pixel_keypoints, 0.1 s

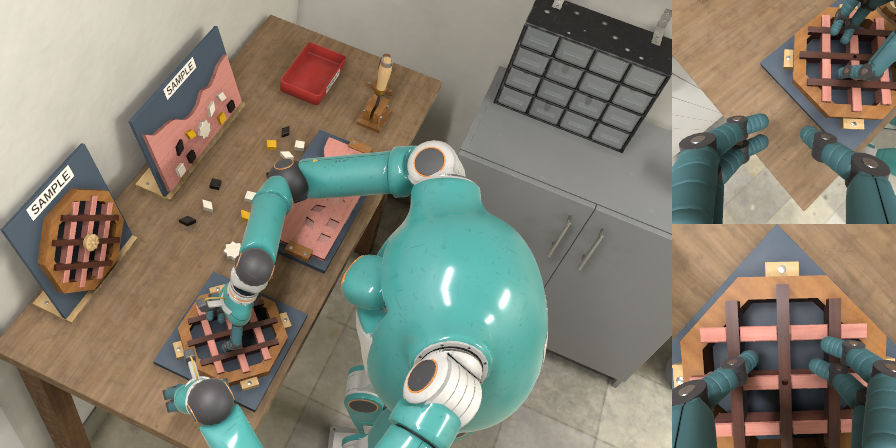R -238 225 1571, -37 62 70, -38 -78 49, 54, tips 0 -34 145, 12 43 146, -12 32 146. L -266 312 1411, -29 14 95, 92 -22 32, 30, tips 0 25 146, 12 -23 146, -12 -23 146. Base. Camera 1462, 12 -59 -80

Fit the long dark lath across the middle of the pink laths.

R401611499391679500380638498t500500500i500494501m500501500 L366754500373740500344754499t500500500i500500500m500500500 B500500500
